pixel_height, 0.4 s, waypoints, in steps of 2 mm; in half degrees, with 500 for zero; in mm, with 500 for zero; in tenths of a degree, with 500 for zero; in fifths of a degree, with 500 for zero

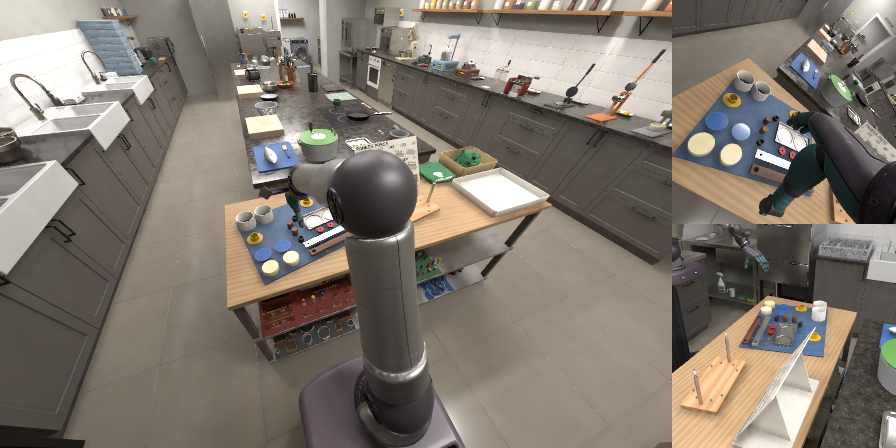R -141 521 593, 0 100 0, -40 0 92, 96, tips 15 -20 118, 21 113 120, 4 114 121, -13 114 117, -28 111 97. Base. Head -18 44. Camera 1679, 0 70 72, 100 0 0

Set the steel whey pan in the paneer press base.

R295212579500500500500t500500500i500500500m500500500r500500500l500500500 B543446504
